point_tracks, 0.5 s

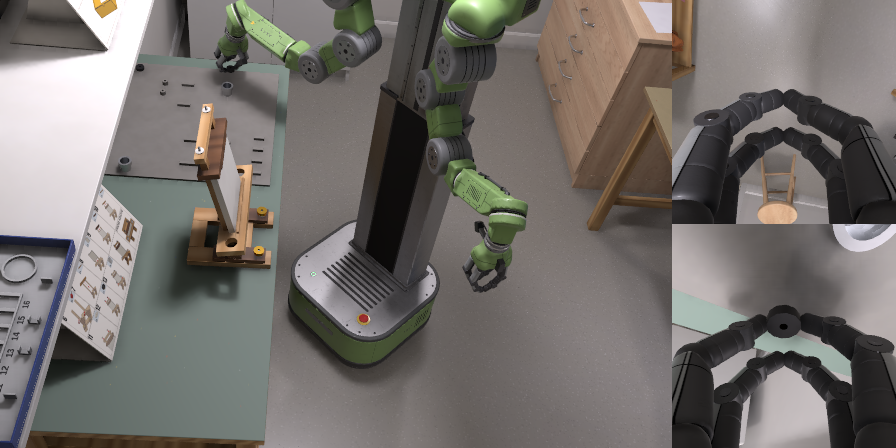R -354 -529 2424, -27 38 89, -86 33 -40, 23, tips 18 -19 146, 18 20 146, -18 6 146, -18 -6 146. L 356 143 1815, -10 65 76, 96 -15 25, 0, tips 19 5 146, 18 -8 146, -18 -7 145, -18 6 145. Base. Camera 1579, 10 -65 -76
0: (232.8, 40.6, 2.318)
1: (233.3, 60.9, 2.433)
2: (221.5, 64.0, 2.416)
3: (0.018, -0.019, 0.146)
4: (0.018, 0.020, 0.146)
5: (-0.018, 0.006, 0.146)
6: (-0.018, -0.006, 0.146)
10: (491.9, 250.8, 1.724)
11: (483.1, 280.3, 1.818)
12: (475.7, 281.7, 1.813)
13: (0.019, 0.005, 0.146)
14: (0.018, -0.008, 0.146)
15: (-0.018, -0.007, 0.145)
16: (-0.018, 0.006, 0.145)
base: (0.000, 0.000, 0.000)

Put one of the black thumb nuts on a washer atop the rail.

0: (213.0, 43.9, 2.217)
1: (210.4, 68.8, 2.323)
2: (203.4, 71.6, 2.309)
3: (0.018, -0.009, 0.142)
4: (0.018, 0.006, 0.141)
5: (-0.018, -0.009, 0.139)
6: (-0.018, 0.008, 0.139)
10: (492.0, 251.0, 1.724)
11: (483.1, 280.4, 1.818)
12: (475.7, 281.8, 1.813)
13: (0.019, 0.003, 0.144)
14: (0.018, -0.004, 0.144)
15: (-0.018, -0.004, 0.144)
16: (-0.018, 0.003, 0.144)
